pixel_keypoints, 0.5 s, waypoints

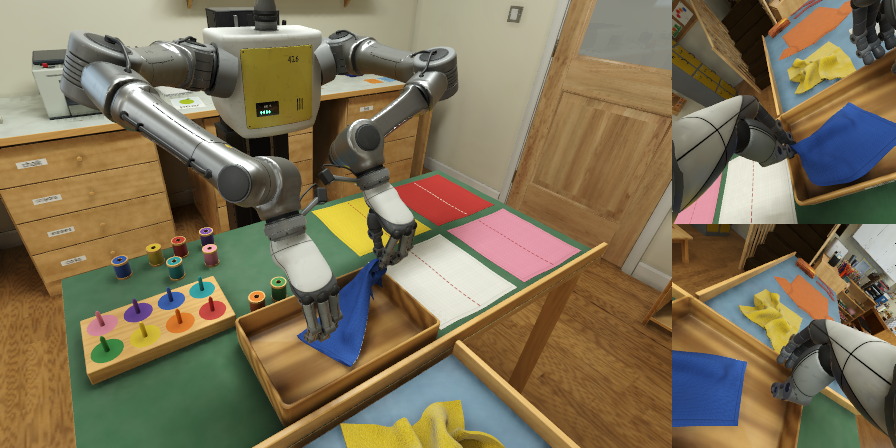R -33 155 628, -4 84 55, 54 48 -69, 31, tips 15 27 134, 25 74 135, 6 75 135, -11 75 131. L 95 70 762, -3 83 55, -65 -44 62, 0, tips 17 -44 135, 26 -55 136, 6 -53 136, -11 -52 131. Base. Camera 1360, 4 -84 -55

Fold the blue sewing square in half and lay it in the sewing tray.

R498561538488629531503655538t501501501i500500501m500499501r500500500 L561479491550553492557561490t506457475i492525487m499514492r500500500 B500500500
